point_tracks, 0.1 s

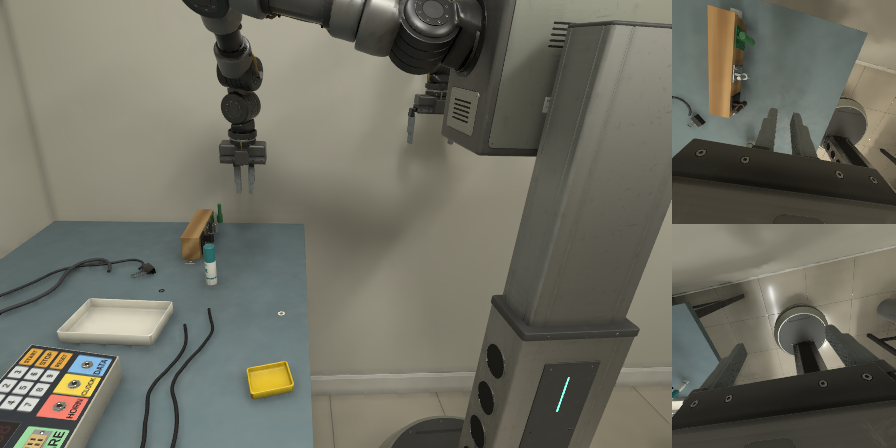R 270 -242 1168, -5 92 39, 99 0 13, 110. L -236 -94 1064, -6 88 46, 99 1 10, 20. Base. Camera 514, 5 -92 -39
0: (435.7, 94.5, 1.121)
1: (407.5, 137.8, 1.159)
2: (451.3, 138.9, 1.176)
10: (242.0, 141.9, 1.008)
11: (252.0, 187.1, 1.066)
12: (236.5, 186.8, 1.062)
base: (0.000, 0.000, 0.000)

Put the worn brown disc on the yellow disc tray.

0: (435.9, 94.5, 1.121)
1: (407.8, 137.8, 1.159)
2: (451.5, 138.9, 1.177)
10: (238.2, 146.5, 1.007)
11: (248.2, 191.4, 1.065)
12: (232.7, 191.1, 1.061)
